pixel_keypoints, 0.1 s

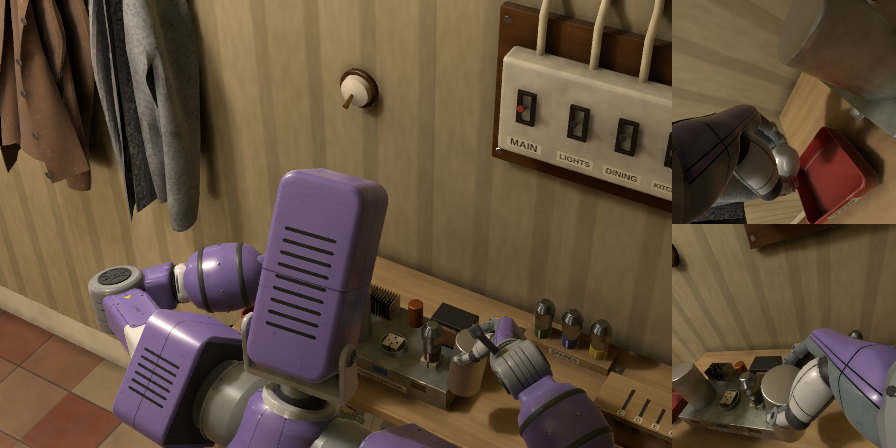R 224 204 1865, -54 29 79, 60 -53 60, 50, tips 14 14 124, 21 77 125, 4 79 125, -13 75 122. L -91 120 2108, -41 48 77, -53 57 -63, 32, tips 14 -25 124, 21 -72 125, 4 -71 125, -12 -66 122. Base. Camera 2335, -4 -77 -64

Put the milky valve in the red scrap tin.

R680658500623695502641667497t501535490i499480496m501488497r501496500 L476552501445604504455587499t502470490i499521494m500510497 B500500500
